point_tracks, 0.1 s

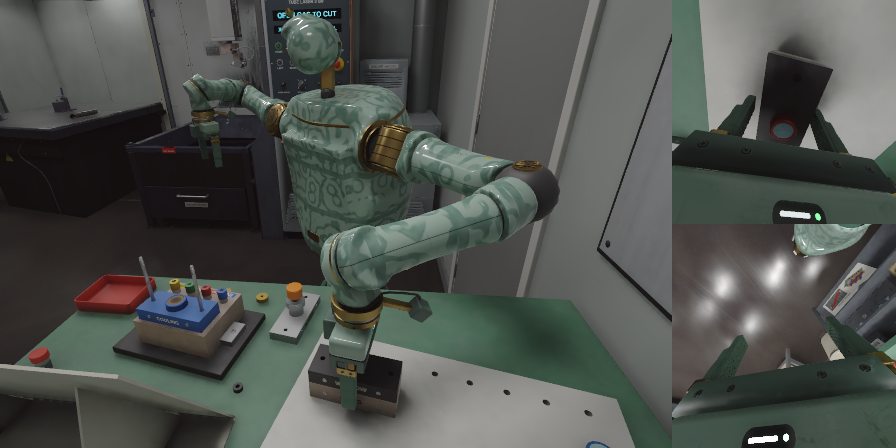R -402 -210 1152, 2 90 44, 61 34 -71, 110. L 31 231 541, 2 90 44, -30 43 -85, 76. Base. Camera 497, -2 -90 -44
0: (203.7, 120.1, 1.099)
1: (203.5, 154.1, 1.198)
2: (218.2, 162.5, 1.105)
10: (355.9, 313.4, 0.488)
11: (347.1, 402.5, 0.500)
12: (362.7, 352.0, 0.582)
base: (0.000, 0.000, 0.000)

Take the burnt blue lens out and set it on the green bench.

10: (355.7, 299.3, 0.476)
11: (346.8, 390.6, 0.489)
12: (362.8, 340.8, 0.571)
